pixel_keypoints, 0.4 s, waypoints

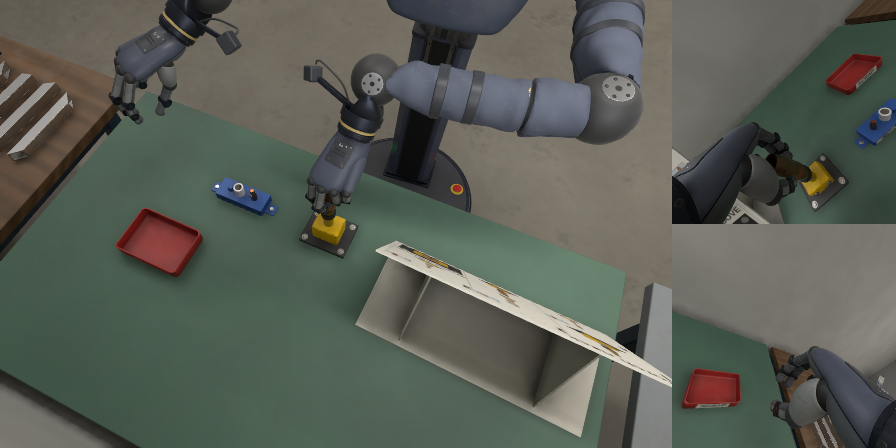R -314 -189 744, -28 61 75, -76 33 -55, 24, tips 15 27 124, 24 67 125, 6 66 125, -10 40 66, -22 39 60. L -13 -50 783, 0 45 89, 56 -74 38, 20, tips 15 -27 124, 23 -63 125, 6 -62 125, -10 -40 58, -21 -40 53. Camera 830, 0 -45 -89

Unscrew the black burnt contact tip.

R310234500325327498301333502t501500499i500500500m500500500r500500500l501500500 L491390486496444485488459492t501481494i499511497m500509496r499498498l500499499
